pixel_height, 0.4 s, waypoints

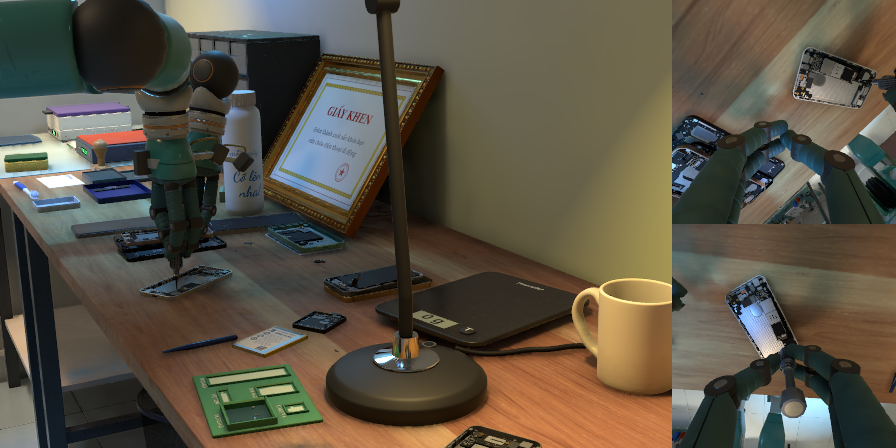R -222 325 1182, 0 100 0, 57 0 -82, 4, tips 0 -11 145, 12 11 146, -12 11 146. L -229 342 1321, -20 95 -23, -34 -29 -89, 0, tips 0 4 145, 12 -4 146, -12 -5 146. Base. Camera 391, -1 25 97, 100 2 0

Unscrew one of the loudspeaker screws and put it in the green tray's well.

R174247064500500500496t500520490i500484493m500482492 L185231049t500498499i500502499m500501500 B500500500
